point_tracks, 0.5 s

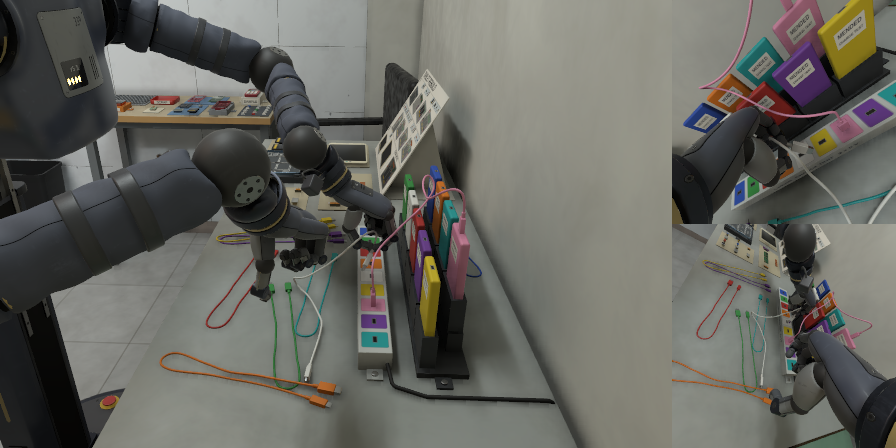R -70 74 659, -4 88 47, 46 -40 79, 36, tips 15 11 117, 16 81 114, 6 44 74, -10 40 66, -21 39 60. L 67 50 913, 8 89 45, -100 5 8, 0, tips 17 -41 105, 20 -50 107, 7 -46 62, -10 -43 56, -22 -42 51. Base. Camera 1265, 1 -90 -44
0: (279.4, 195.8, 0.603)
1: (268.3, 291.7, 0.637)
2: (292.2, 270.1, 0.681)
3: (0.015, 0.011, 0.117)
4: (0.016, 0.081, 0.114)
5: (0.006, 0.044, 0.074)
6: (-0.010, 0.040, 0.066)
7: (-0.021, 0.039, 0.060)
10: (369.4, 189.1, 0.860)
11: (367.0, 251.4, 0.914)
12: (378.2, 251.0, 0.913)
13: (0.017, -0.041, 0.105)
14: (0.020, -0.050, 0.107)
15: (0.007, -0.046, 0.062)
16: (-0.010, -0.043, 0.056)
17: (-0.022, -0.042, 0.051)
base: (0.000, 0.000, 0.000)

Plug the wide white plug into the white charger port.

0: (319.5, 205.6, 0.633)
1: (292.3, 272.2, 0.705)
2: (307.5, 257.7, 0.729)
3: (0.016, 0.027, 0.105)
4: (0.018, 0.066, 0.106)
5: (0.006, 0.044, 0.072)
6: (-0.010, 0.040, 0.065)
7: (-0.021, 0.039, 0.058)
10: (343.4, 171.3, 0.835)
11: (358.7, 231.1, 0.899)
12: (369.6, 229.9, 0.891)
13: (0.019, -0.051, 0.099)
14: (0.022, -0.040, 0.100)
17: (-0.021, -0.042, 0.051)
